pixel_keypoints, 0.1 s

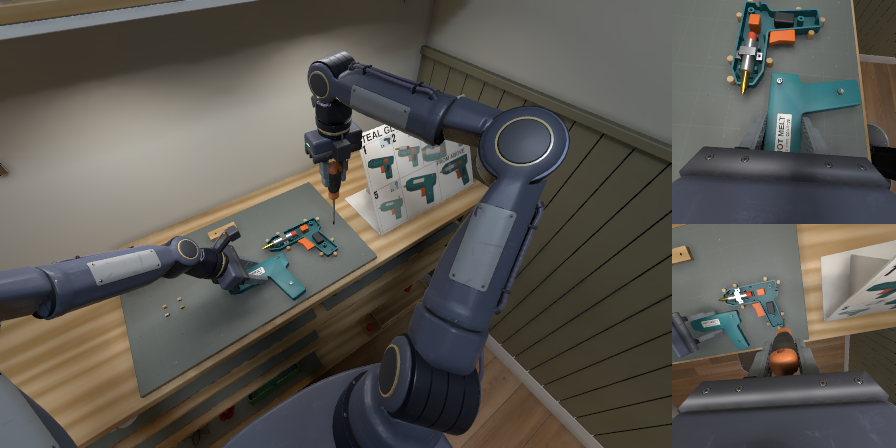R -5 -106 667, 0 65 76, 88 -35 31, 33. L -205 125 760, 50 27 82, 55 63 -54, 49. Base. Camera 1488, 0 -65 -76

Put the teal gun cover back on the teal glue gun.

R497360499493432507501428492 L383560501424576515419564487 B500500500
